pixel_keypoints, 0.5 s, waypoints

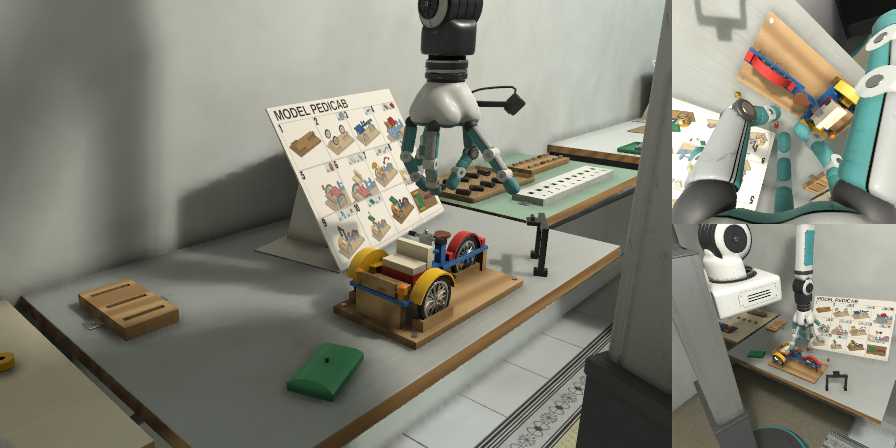R 157 -62 875, 0 95 32, -89 15 -42, 25, tips 0 -20 146, 113 -36 129, 12 17 146, -12 17 146, -108 -35 133. Base. Camera 388, 0 -95 -31

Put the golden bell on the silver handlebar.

R597340594608450574577448606t500500500i500500500m500500500r500500500l498499498 B500500500
